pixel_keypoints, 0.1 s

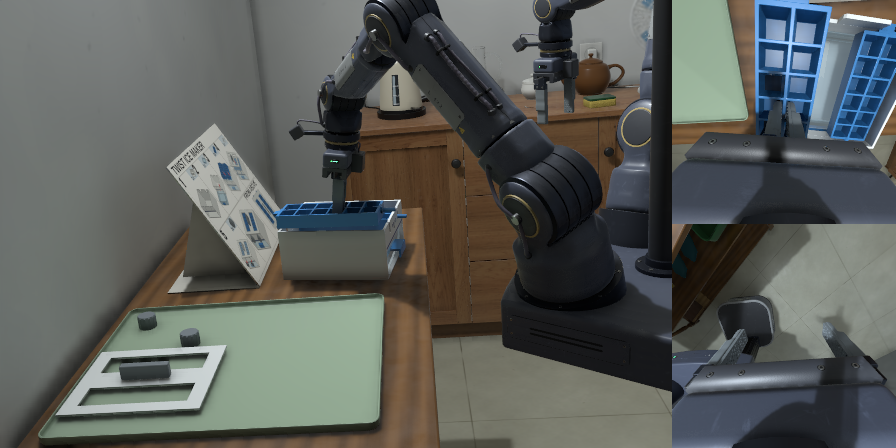R 472 -239 1719, 10 95 31, 66 -30 69, 110. L 5 -33 1561, -4 94 34, 21 -32 92, 7. Base. Camera 612, -10 -94 -31

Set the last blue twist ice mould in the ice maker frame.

L507379528506464526504469530 B500500500
